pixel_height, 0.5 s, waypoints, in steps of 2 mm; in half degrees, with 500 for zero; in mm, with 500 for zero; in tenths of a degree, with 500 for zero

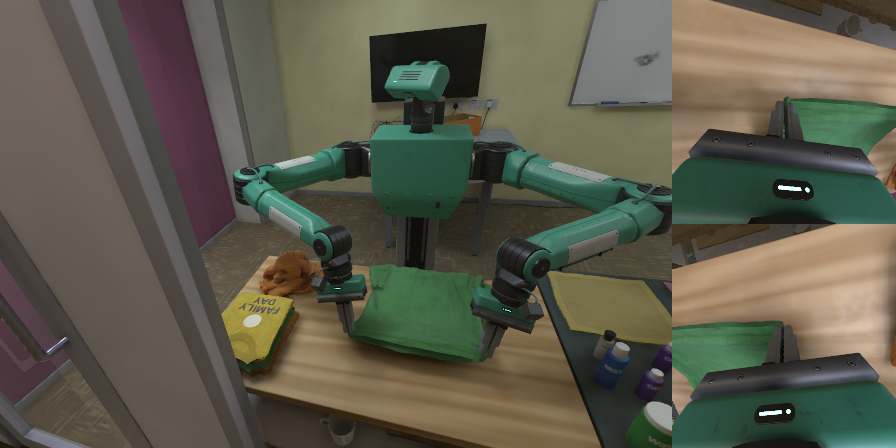R -11 577 546, 12 93 -34, -96 20 21, 3. L 277 571 458, -29 93 -23, -92 -20 34, 3. Base. Camera 1458, -3 48 88, 100 7 0

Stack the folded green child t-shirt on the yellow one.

R342356423500500500502 L486385426499500500503 B500500500
